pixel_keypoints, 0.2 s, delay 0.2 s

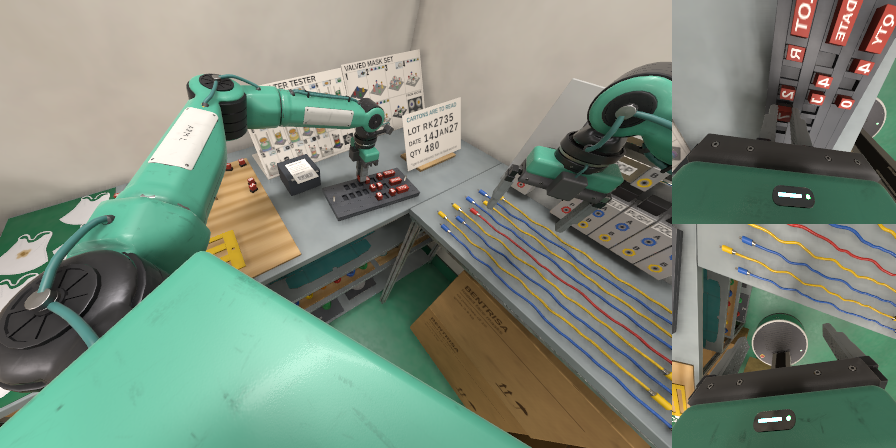R 373 -21 439, 0 63 78, 87 38 -31, 110. L 88 -169 781, 0 63 77, 38 72 -59, 19. Base. Head 29 51. Camera 561, 0 -63 -78

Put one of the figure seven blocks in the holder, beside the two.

R738405500652465500727501500 L528383507524431513523426499 B500500500
